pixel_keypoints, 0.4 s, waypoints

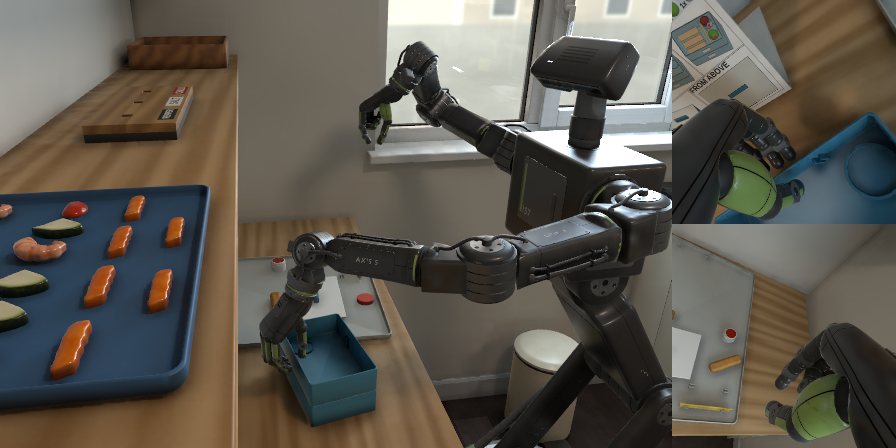R 95 -213 1415, 0 92 39, -97 -9 22, 4, tips 15 33 124, 16 61 125, 6 44 74, -10 40 66, -21 39 59. L -83 250 1069, 28 86 42, 90 -38 20, 18, tips 15 -30 125, 21 -63 125, 5 -63 125, -12 -63 122, -27 -66 109. Base. Camera 740, 0 -92 -40

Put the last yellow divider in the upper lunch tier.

R538300500540372501533372499t500500500i499500500r500500500l501499499 L436588480465661481449672482t500500500i500500500m500500500r500500500l500500500 B500500500
